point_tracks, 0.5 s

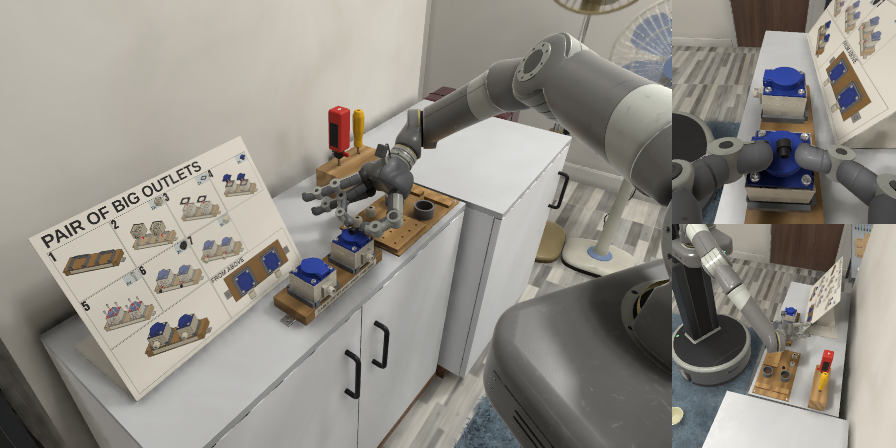R 38 7 974, -55 78 -29, -78 -36 51, 18, tips 0 -22 158, 30 121 160, 0 19 161, -30 123 158. Base. Camera 674, -1 -81 -58
0: (384.0, 181.9, 1.008)
1: (361.0, 229.8, 0.964)
2: (346.2, 223.1, 0.983)
3: (0.000, -0.022, 0.158)
4: (0.030, 0.121, 0.160)
5: (0.000, 0.019, 0.161)
6: (-0.030, 0.123, 0.158)
base: (0.000, 0.000, 0.000)

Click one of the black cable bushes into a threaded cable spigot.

0: (380.8, 174.3, 0.986)
1: (360.4, 227.5, 0.960)
2: (345.5, 220.7, 0.979)
4: (0.030, 0.125, 0.157)
5: (0.000, 0.020, 0.160)
6: (-0.030, 0.125, 0.157)
